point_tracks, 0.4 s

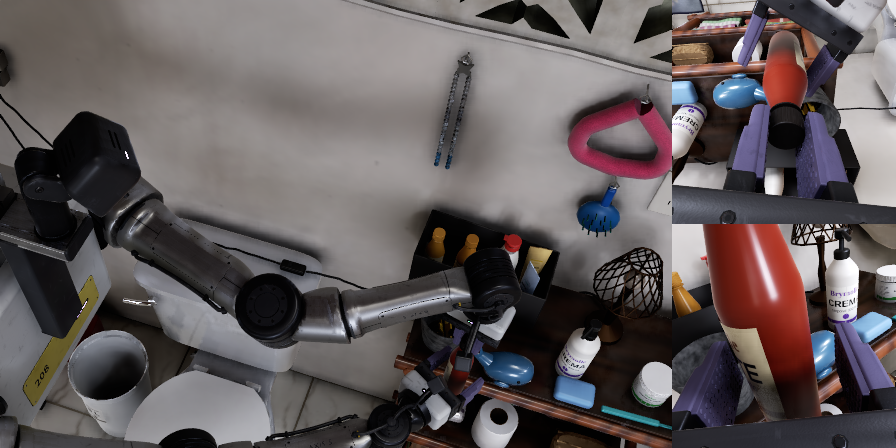R 217 257 1418, 77 -49 41, 64 63 -43, 68. L 220 185 1326, -5 59 80, -85 -45 29, 23. Base. Camera 2281, 5 -59 -80
0: (408.9, 410.3, 1.369)
1: (441.3, 352.4, 1.437)
2: (476.9, 388.2, 1.399)
10: (483.7, 298.2, 1.230)
11: (457.9, 329.9, 1.332)
12: (481.2, 342.7, 1.320)
base: (0.000, 0.000, 0.000)

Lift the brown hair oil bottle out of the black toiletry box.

10: (482.6, 299.6, 1.229)
11: (463.0, 334.6, 1.328)
12: (474.1, 340.8, 1.322)
